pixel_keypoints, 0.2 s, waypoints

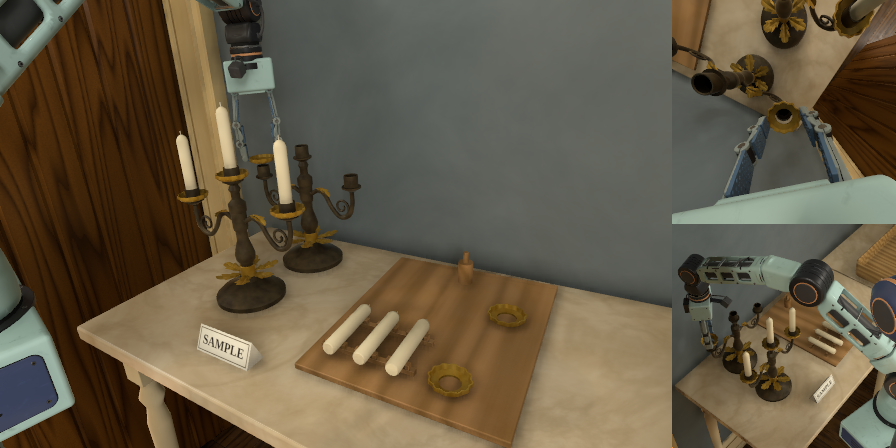R -163 -162 956, 8 93 37, -98 14 -14, 54. Camera 428, -8 -93 -37

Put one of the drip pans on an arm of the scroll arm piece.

R416303501439386500409392502
